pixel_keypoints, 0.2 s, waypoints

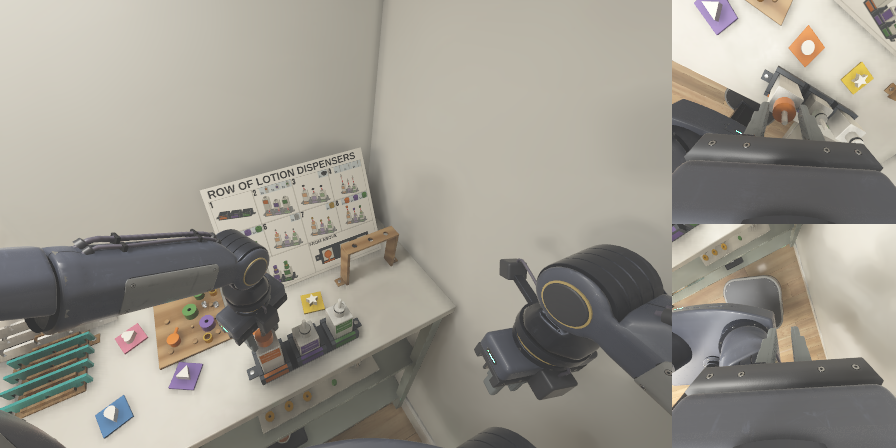R 231 220 432, 0 72 69, 99 -12 12, 20. L -139 210 593, 0 72 69, 61 -55 57, 42. Base. Camera 698, 0 -72 -69

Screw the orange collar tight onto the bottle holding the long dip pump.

R703675501 L415611500430656482423670518 B500500500
